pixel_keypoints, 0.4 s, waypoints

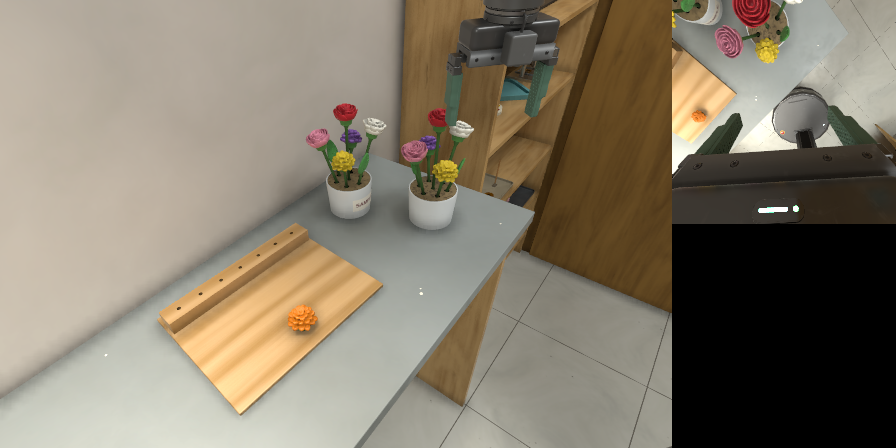R 224 -162 577, 6 78 63, 99 -13 6, 110. Camera 541, -6 -77 -63

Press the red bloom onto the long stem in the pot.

done
